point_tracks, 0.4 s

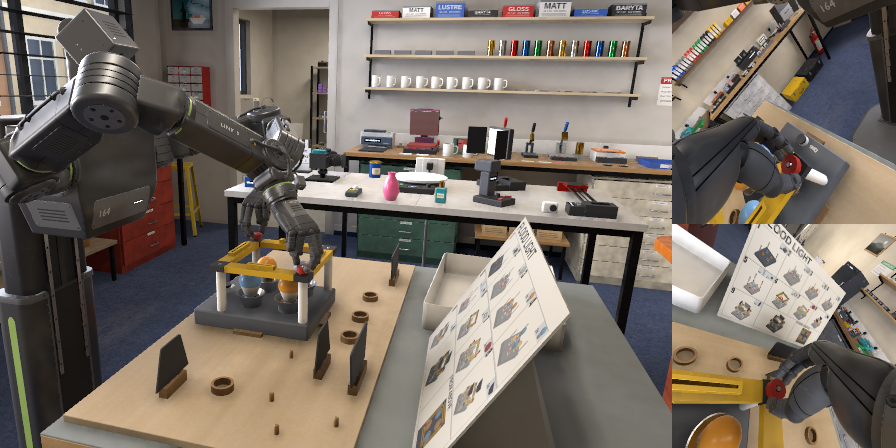R -60 71 935, -3 97 25, 69 21 -70, 24, tips 13 20 104, 20 57 105, 6 58 106, -8 35 47, -18 35 43. L -179 15 1137, -2 96 27, 52 -22 83, 25, tips 12 -21 105, 21 -58 106, 5 -58 106, -9 -36 47, -18 -35 43. Base. Camera 476, 3 -97 -26
0: (303.5, 198.0, 0.904)
1: (294.7, 258.5, 0.950)
2: (310.2, 264.8, 0.919)
3: (0.013, 0.020, 0.104)
4: (0.020, 0.057, 0.105)
5: (0.006, 0.058, 0.106)
6: (-0.008, 0.035, 0.047)
7: (-0.018, 0.035, 0.043)
10: (253.9, 177.1, 1.105)
11: (261.5, 227.6, 1.155)
12: (248.6, 232.1, 1.118)
13: (0.012, -0.021, 0.105)
14: (0.021, -0.058, 0.106)
15: (0.005, -0.058, 0.106)
16: (-0.009, -0.036, 0.047)
17: (-0.018, -0.035, 0.043)
base: (0.000, 0.000, 0.000)

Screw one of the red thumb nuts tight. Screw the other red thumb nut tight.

0: (303.3, 197.9, 0.904)
1: (288.0, 261.9, 0.930)
2: (316.7, 261.3, 0.938)
3: (0.012, 0.017, 0.104)
4: (0.020, 0.061, 0.105)
5: (0.006, 0.063, 0.106)
6: (-0.008, 0.034, 0.052)
7: (-0.018, 0.033, 0.048)
10: (254.3, 176.6, 1.104)
11: (253.2, 226.3, 1.160)
12: (257.0, 232.9, 1.110)
13: (0.013, -0.016, 0.105)
14: (0.020, -0.062, 0.105)
15: (0.005, -0.063, 0.105)
16: (-0.009, -0.033, 0.051)
17: (-0.018, -0.033, 0.047)
